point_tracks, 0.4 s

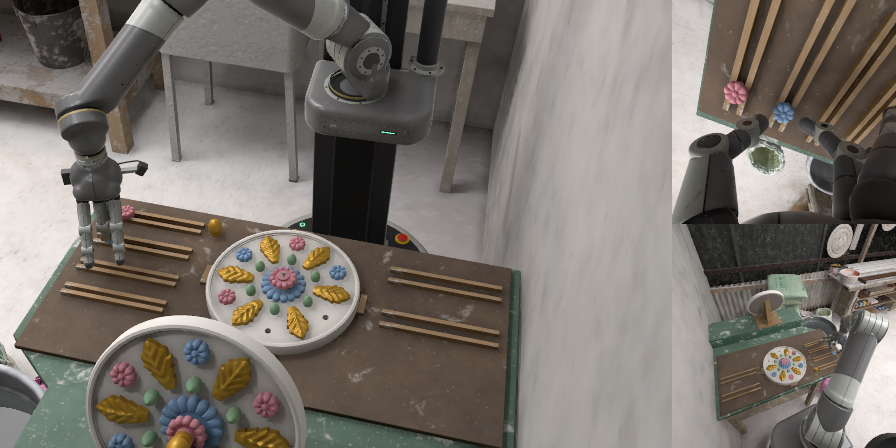R -489 -4 1555, -4 71 70, 18 70 -69, 40, tips 0 -33 176, 30 124 157, 0 31 178, -30 124 157. Camera 1959, 4 -71 -70
0: (96.5, 179.3, 1.470)
1: (107.6, 211.7, 1.576)
2: (106.5, 231.3, 1.534)
3: (0.000, -0.033, 0.176)
4: (0.030, 0.124, 0.157)
5: (0.000, 0.031, 0.178)
6: (-0.030, 0.124, 0.157)

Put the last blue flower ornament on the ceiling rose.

0: (98.9, 189.4, 1.489)
1: (109.6, 220.8, 1.594)
2: (108.9, 240.3, 1.552)
6: (-0.030, 0.124, 0.158)
